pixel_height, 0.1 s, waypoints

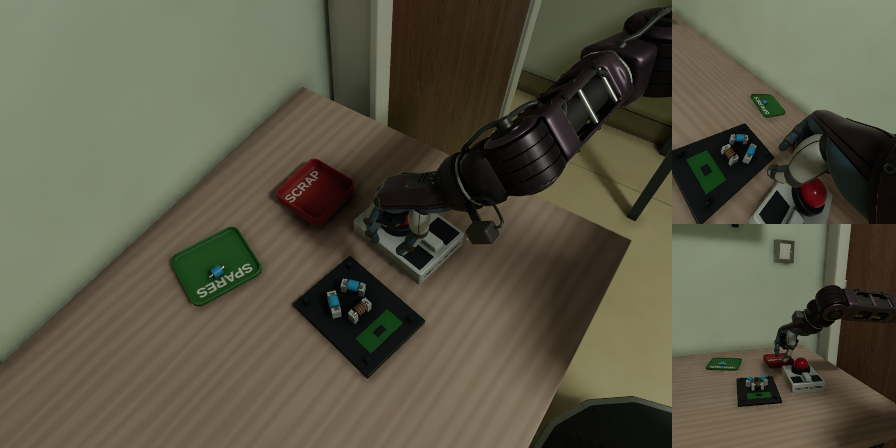R 40 569 371, -21 97 -15, -89 -13 43, 12, tips 13 22 105, 13 57 105, 5 36 63, -9 34 55, -18 33 50. Base. Camera 664, -4 82 57, 100 4 0

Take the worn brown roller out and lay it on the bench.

R384252095483520503499t500500500i500500500m500500500r501500500l501500499
